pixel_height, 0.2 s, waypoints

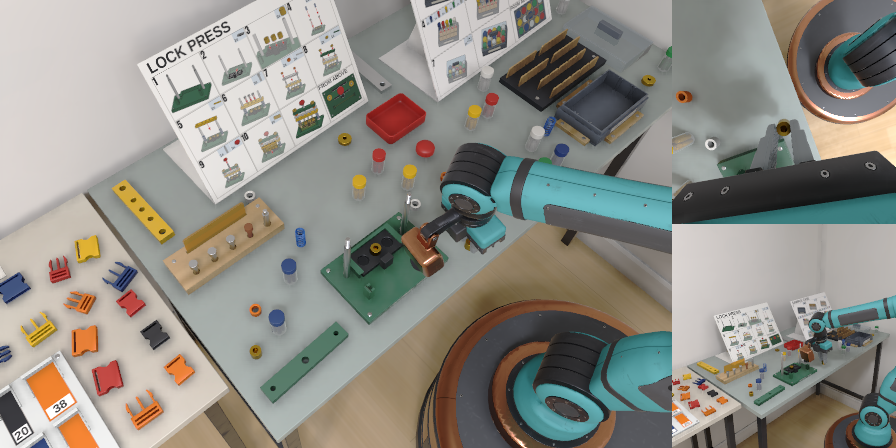R 242 886 526, 18 98 11, 52 0 -85, 18. Camera 949, 0 84 54, 100 0 0

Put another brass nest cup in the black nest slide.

R449246091500472500482
